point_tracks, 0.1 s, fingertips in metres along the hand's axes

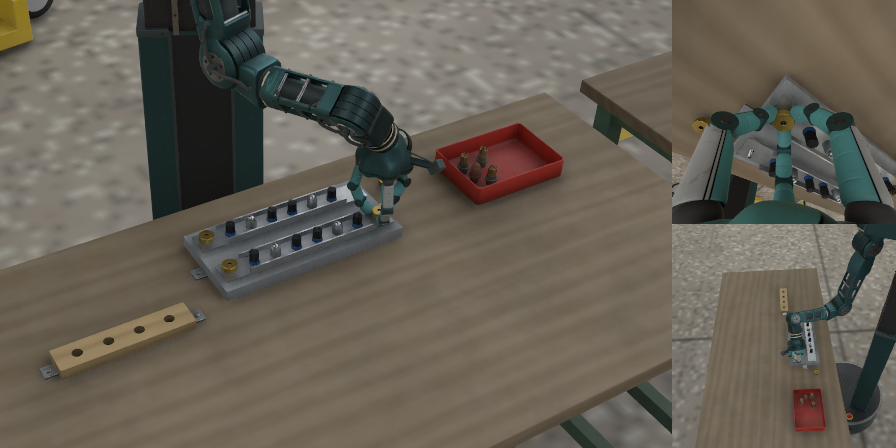R 75 -23 1932, -5 78 63, -78 37 -51, 19, tips 0 -18 152, 15 9 152, -16 9 152. Base. Camera 1229, 4 -78 -63
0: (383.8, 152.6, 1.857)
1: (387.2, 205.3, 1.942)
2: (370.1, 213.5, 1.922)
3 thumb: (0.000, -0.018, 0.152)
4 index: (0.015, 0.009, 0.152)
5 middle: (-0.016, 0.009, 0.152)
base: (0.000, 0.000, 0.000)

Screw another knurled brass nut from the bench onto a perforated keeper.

0: (383.0, 151.7, 1.857)
1: (385.2, 208.2, 1.934)
2: (371.6, 209.2, 1.930)
3 thumb: (0.000, -0.006, 0.147)
4 index: (0.000, 0.000, 0.144)
5 middle: (-0.002, 0.001, 0.144)
